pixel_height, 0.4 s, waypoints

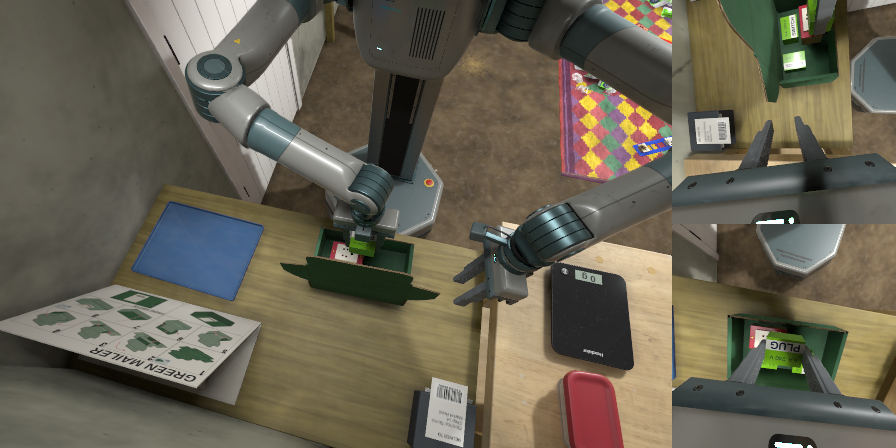R 43 780 309, 0 100 1, 98 0 -22, 61. L 244 724 179, -26 96 -9, 17 14 98, 40. Base. Camera 896, -3 91 42, 100 3 0

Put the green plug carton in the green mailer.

R386248112499500500498 L460289172 B500500500
